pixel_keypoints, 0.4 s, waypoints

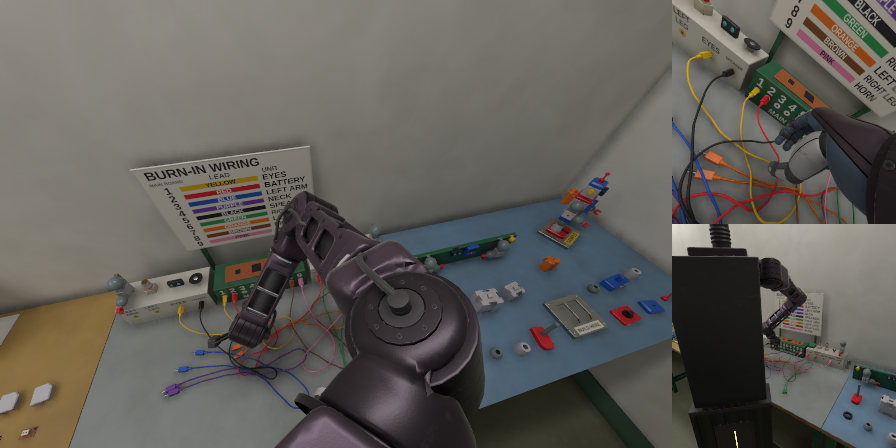R -233 275 697, -10 71 69, -25 -69 68, 23, tips 12 22 104, 20 57 105, 5 57 105, -8 34 56, -18 33 50. Base. Head -60 46. Camera 794, 0 -69 -72

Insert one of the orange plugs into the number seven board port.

R394641487404682487402660486t500500500m500501500r500500500l500500500 B500500500 E501500
